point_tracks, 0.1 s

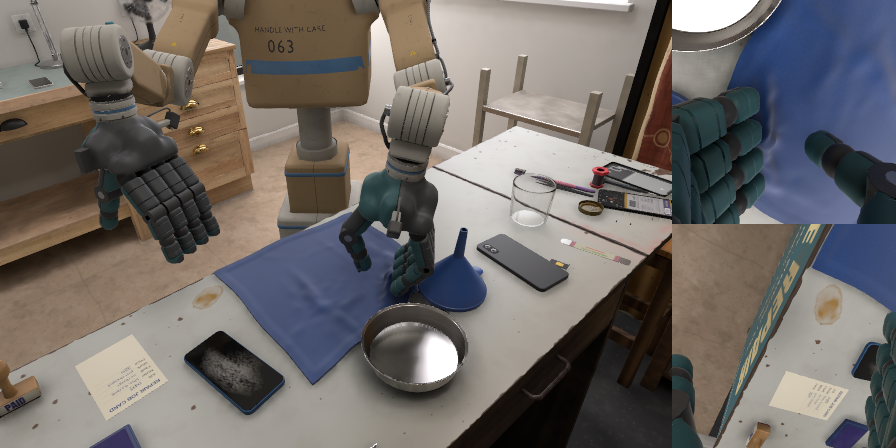R -306 2 758, 6 88 48, 90 16 -41, 156, tips 0 -96 181, 43 93 184, 14 93 184, -14 93 184, -43 93 184. L 80 66 792, -12 80 59, -98 -20 7, 37, tips 0 32 180, 43 -30 183, 14 -30 183, -14 -30 183, -43 -30 183. Camera 550, -6 -83 -55
0: (127.1, 154.4, 0.701)
1: (109.5, 215.8, 0.794)
2: (188.8, 233.3, 0.722)
3: (0.000, -0.096, 0.181)
4: (0.043, 0.093, 0.184)
5: (0.014, 0.093, 0.184)
6: (-0.014, 0.093, 0.184)
7: (-0.043, 0.093, 0.184)
10: (396.0, 203.5, 0.721)
11: (365.6, 258.2, 0.794)
12: (398.4, 265.1, 0.790)
13: (0.000, 0.032, 0.180)
14: (0.043, -0.030, 0.183)
15: (0.014, -0.030, 0.183)
16: (-0.014, -0.030, 0.183)
17: (-0.043, -0.030, 0.183)

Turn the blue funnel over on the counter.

0: (127.0, 154.7, 0.701)
1: (109.5, 216.0, 0.795)
2: (188.8, 233.6, 0.722)
10: (394.8, 197.8, 0.716)
11: (364.1, 253.1, 0.788)
12: (397.1, 260.2, 0.784)
17: (-0.043, -0.030, 0.184)
